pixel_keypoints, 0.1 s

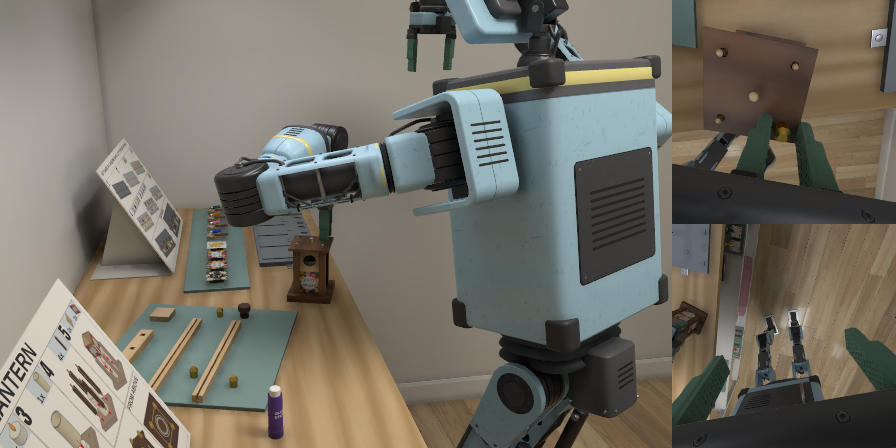R 228 -382 1439, -1 95 32, 80 -18 57, 110. L -24 20 1337, -2 95 32, 16 -31 94, 24. Base. Camera 578, 1 -95 -31

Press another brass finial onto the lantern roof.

R596185500 L489417493489491496486501491 B500500500
